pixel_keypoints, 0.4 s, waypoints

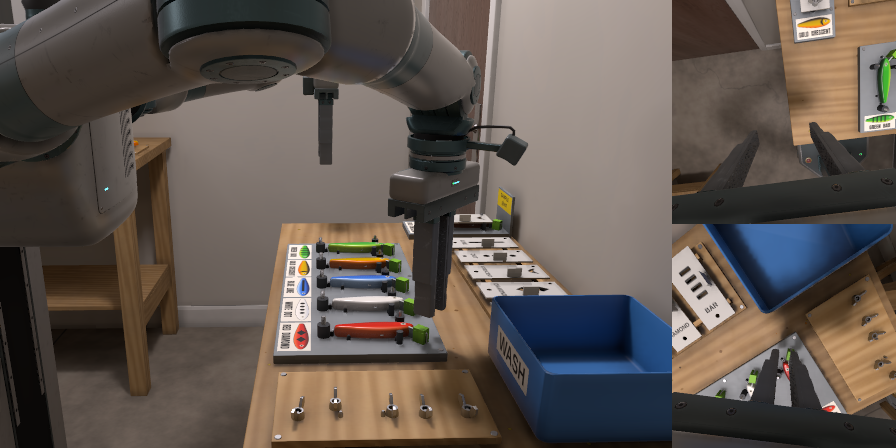R 115 95 728, 0 96 28, -63 22 -75, 17. L -23 -144 1242, -1 96 29, 5 29 -96, 80. Base. Camera 350, 0 -96 -28

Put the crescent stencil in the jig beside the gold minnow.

R656425646650546638650557640 L488309501489402501487389501 B500500500
